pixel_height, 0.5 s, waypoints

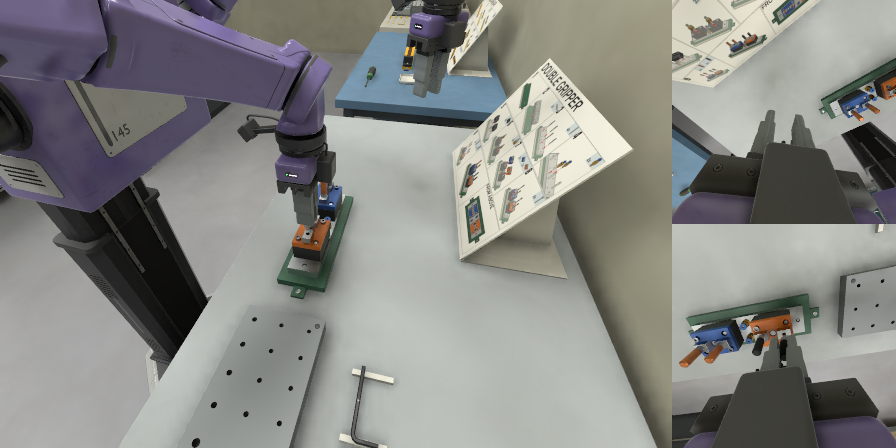R -49 341 394, -1 100 0, -23 0 -97, 12. L 177 219 629, 0 100 0, -84 0 -54, 26. Base. Camera 471, 0 68 73, 100 0 0

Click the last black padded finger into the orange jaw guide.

R307215126500500500488 L426087252 B500500500
